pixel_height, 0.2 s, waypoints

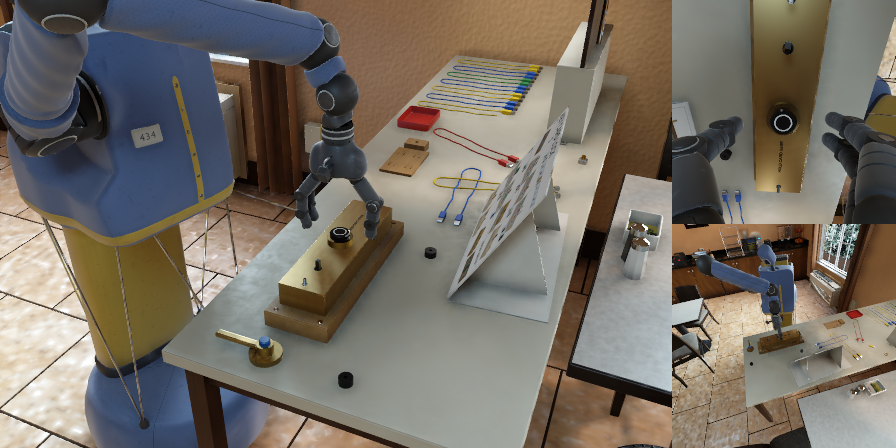R -3 686 1127, 0 100 0, -91 0 42, 108, tips 0 -66 177, 15 64 178, -15 64 178. Base. Camera 816, -1 52 85, 100 1 0

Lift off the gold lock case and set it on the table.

R339224123499500501501t500500500i500500500m500500500 B500500500
